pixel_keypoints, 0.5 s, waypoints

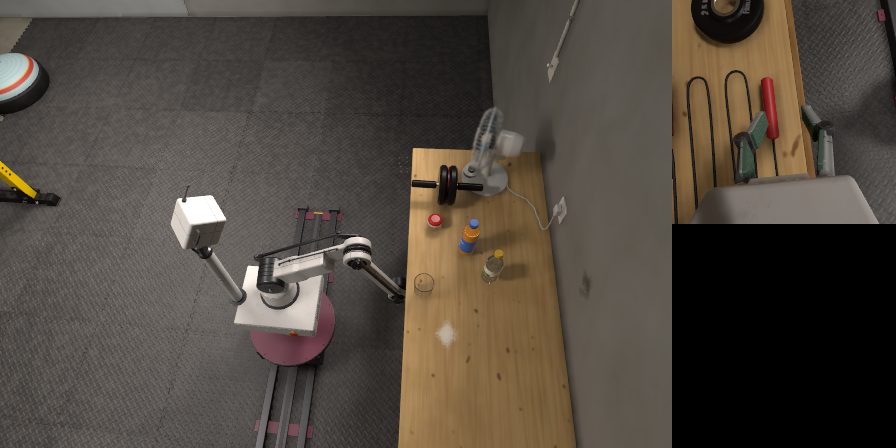R 394 526 2282, 2 89 46, -99 -4 13, 52. Base. Camera 2349, -9 -51 -86

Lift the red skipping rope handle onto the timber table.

R581632499587662499572660499 B500500500
